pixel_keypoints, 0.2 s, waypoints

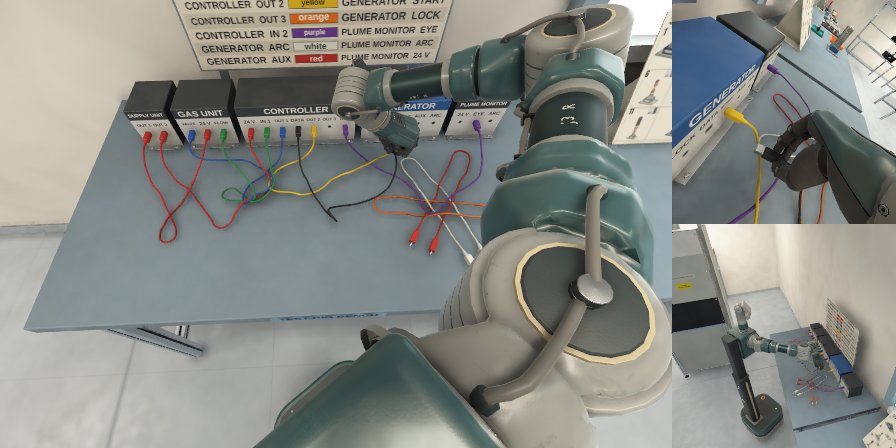R 144 -180 749, 4 38 92, 100 -6 -2, 7, tips 16 34 124, 24 58 125, 7 55 125, -11 43 56, -22 42 51. Base. Head -37 60. Camera 1439, 0 -49 -87

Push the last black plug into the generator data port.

R565331506554384505562382505t501516494i499492497m499492496r500500500l500500500 B500500500 E500500
